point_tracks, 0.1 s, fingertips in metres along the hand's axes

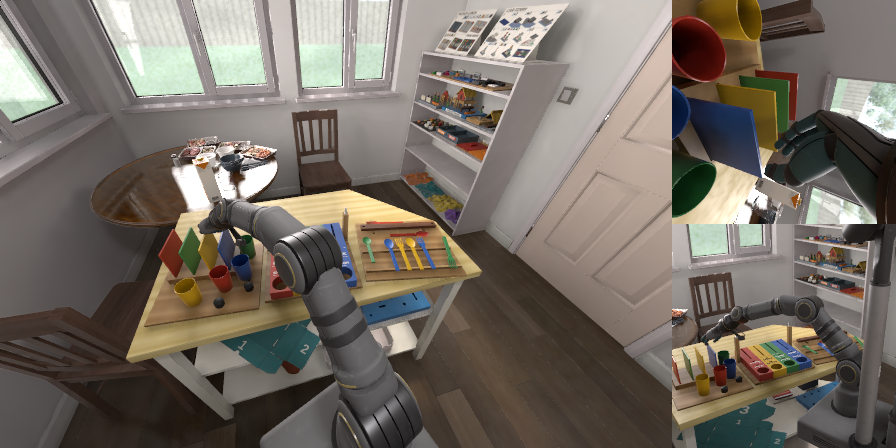R -374 16 763, -10 10 99, -98 15 -12, 22, tips 13 22 105, 18 56 106, 3 57 105. Base. Head -33 39. Camera 661, 0 -77 -63
0: (200.8, 224.5, 0.644)
1: (224.6, 227.1, 0.765)
2: (211.0, 229.1, 0.761)
3 thumb: (0.013, 0.022, 0.105)
4 index: (0.018, 0.056, 0.106)
5 middle: (0.003, 0.057, 0.105)
base: (0.000, 0.000, 0.000)
head: (-0.583, 0.687)

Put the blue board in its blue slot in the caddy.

0: (203.5, 232.2, 0.664)
1: (226.7, 233.5, 0.785)
2: (213.5, 235.5, 0.781)
5 middle: (0.003, 0.056, 0.105)
